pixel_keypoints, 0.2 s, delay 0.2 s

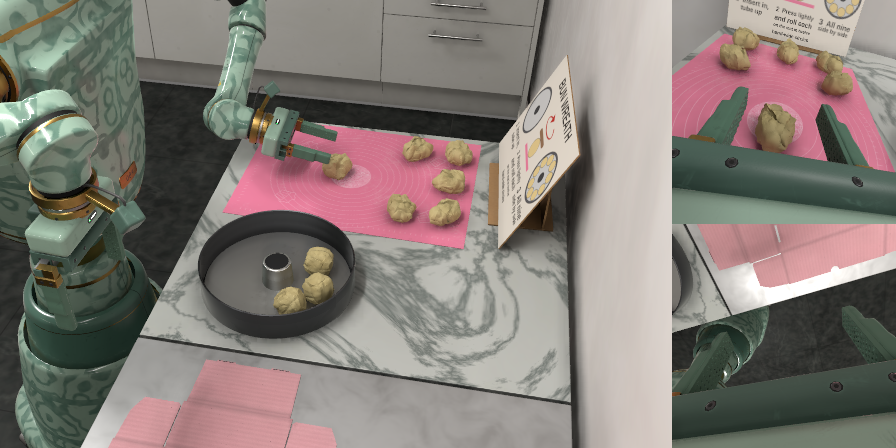R -287 70 941, 1 77 64, -26 62 -74, 110. L -16 -154 1581, 96 27 1, -16 63 -76, 69. Base. Camera 964, 0 -77 -64

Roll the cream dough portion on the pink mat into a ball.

R235468500 L433358500489393509493372491 B500500500
